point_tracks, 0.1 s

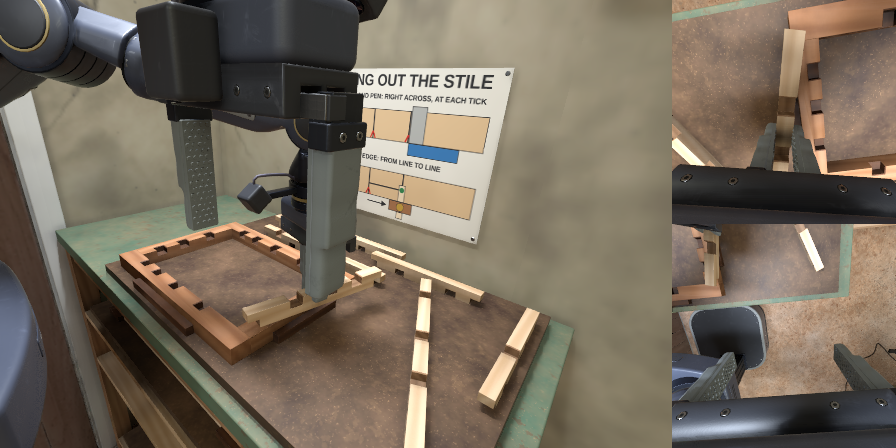R -51 7 207, -5 93 36, 76 27 -59, 110. L -30 88 470, -4 93 36, -58 -31 75, 17. Base. Camera 341, 5 -93 -36
0: (242.6, 6.4, 0.164)
1: (197.3, 208.0, 0.246)
2: (331.5, 272.1, 0.169)
10: (315.6, 204.3, 0.427)
11: (306.6, 280.8, 0.484)
12: (320.8, 292.9, 0.456)
base: (0.000, 0.000, 0.000)

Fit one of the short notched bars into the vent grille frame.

0: (242.4, 6.2, 0.164)
1: (197.3, 207.9, 0.246)
2: (331.5, 271.8, 0.169)
10: (308.1, 196.2, 0.434)
11: (303.9, 274.8, 0.485)
12: (309.2, 281.5, 0.468)
